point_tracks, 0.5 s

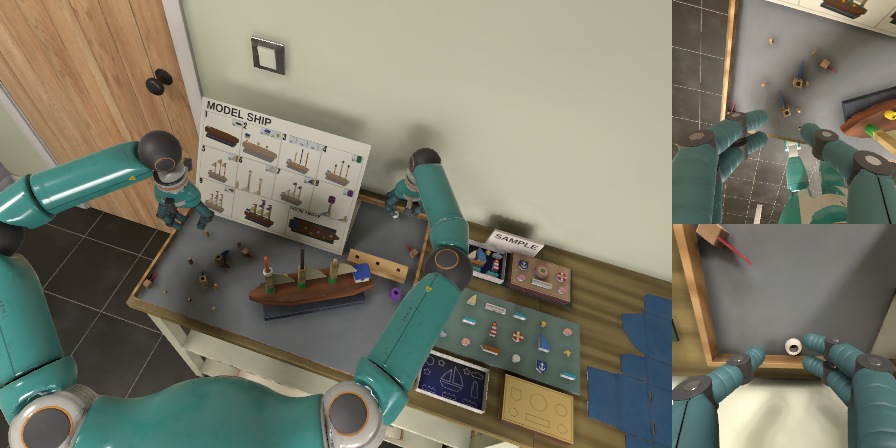R 192 -38 1207, -9 46 88, -97 -23 2, 35, tips 0 -27 146, 12 26 147, -12 25 147. L -326 -3 935, -7 53 84, 99 15 -1, 29, tips 0 24 145, 12 -23 147, -12 -23 147. Base. Camera 1839, 8 -55 -83
0: (412.1, 187.6, 1.101)
1: (410.9, 212.1, 1.206)
2: (392.3, 207.8, 1.207)
3: (0.000, -0.027, 0.146)
4: (0.012, 0.026, 0.147)
5: (-0.012, 0.025, 0.147)
10: (175.5, 189.2, 0.833)
11: (199.7, 223.2, 0.934)
12: (177.9, 219.8, 0.935)
13: (0.000, 0.024, 0.145)
14: (0.012, -0.023, 0.147)
15: (-0.012, -0.023, 0.147)
base: (0.000, 0.000, 0.000)

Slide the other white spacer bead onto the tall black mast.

0: (406.2, 188.7, 1.126)
1: (405.6, 210.1, 1.236)
2: (387.3, 209.0, 1.232)
3: (0.000, -0.027, 0.145)
5: (-0.012, 0.026, 0.147)
10: (134.9, 200.6, 0.864)
11: (162.8, 230.4, 0.968)
12: (140.0, 232.6, 0.960)
